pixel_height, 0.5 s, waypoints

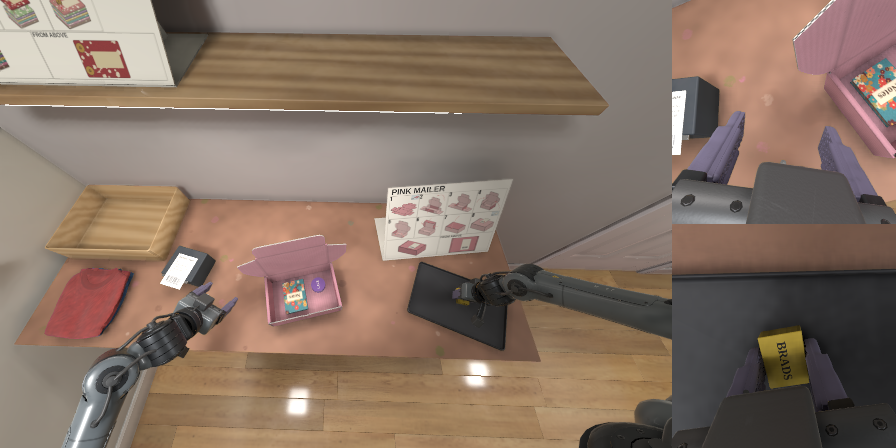R 449 858 190, 3 99 13, 97 0 -23, 42. L -336 702 159, 9 77 63, 86 26 -44, 76. Base. Camera 877, 0 87 49, 100 0 0

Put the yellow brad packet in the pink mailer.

R465294040500499500492 B500500500
